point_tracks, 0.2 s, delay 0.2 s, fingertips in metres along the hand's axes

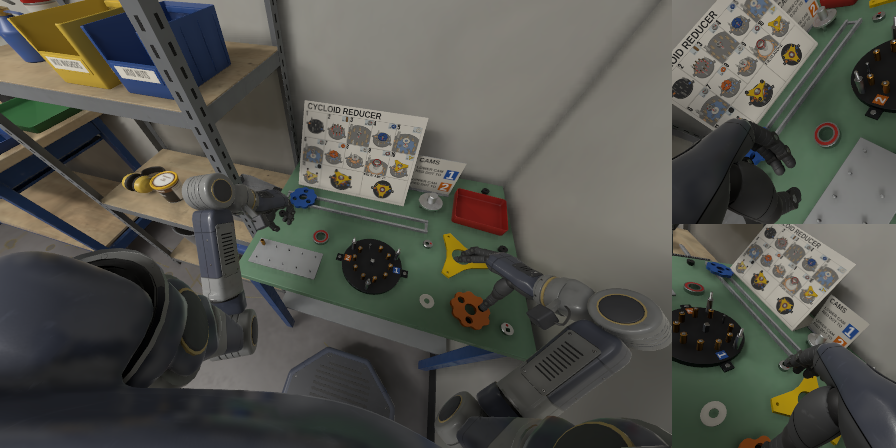R 327 137 537, -23 48 84, -23 -87 44, 96, tips 15 -12 123, 21 106 124, 4 106 125, -13 107 122, -28 104 102. L -153 -1 634, 0 59 81, -64 62 -45, 21, tips 15 -29 124, 24 -64 125, 6 -64 125, -10 -40 66, -22 -39 59. Base. Head 16 54. Camera 643, 0 -59 -81
0: (517.3, 263.5, 0.436)
1: (483.7, 305.0, 0.512)
2: (459.9, 257.4, 0.563)
3 thumb: (0.015, -0.012, 0.123)
4 index: (0.021, 0.106, 0.124)
5 middle: (0.004, 0.106, 0.125)
6 ring: (-0.013, 0.107, 0.122)
7 little: (-0.028, 0.104, 0.102)
10: (271.0, 193.0, 0.537)
11: (275.5, 227.1, 0.625)
12: (286.2, 218.2, 0.643)
13 thumb: (0.015, -0.029, 0.124)
14 index: (0.024, -0.064, 0.125)
15 middle: (0.006, -0.064, 0.125)
16 ring: (-0.010, -0.040, 0.066)
17 little: (-0.022, -0.039, 0.059)
base: (0.000, 0.000, 0.000)
head: (0.279, 0.941)

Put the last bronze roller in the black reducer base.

0: (517.3, 263.5, 0.436)
1: (483.8, 305.0, 0.512)
2: (459.9, 257.4, 0.563)
10: (246.3, 204.2, 0.584)
11: (254.4, 235.0, 0.670)
12: (263.4, 225.5, 0.691)
14 index: (0.024, -0.065, 0.125)
17 little: (-0.021, -0.040, 0.059)
